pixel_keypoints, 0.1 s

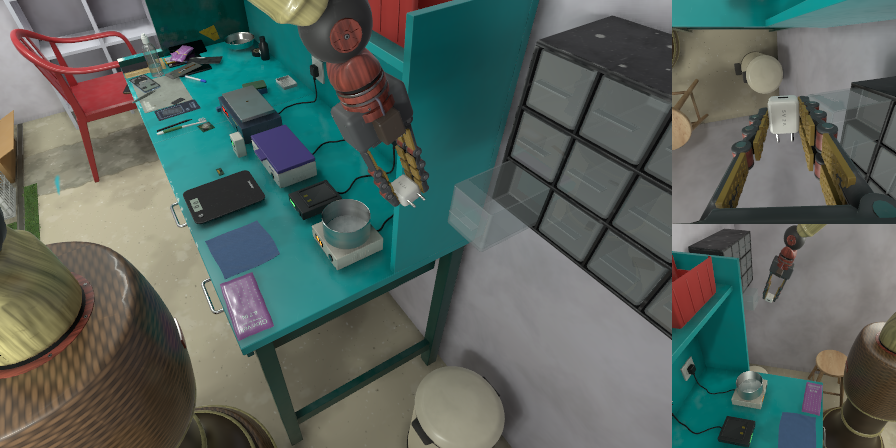R 105 -60 662, 38 58 72, 79 -61 6, 35. Camera 853, -5 -70 -71

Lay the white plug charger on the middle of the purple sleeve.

R507382541523472538545447537
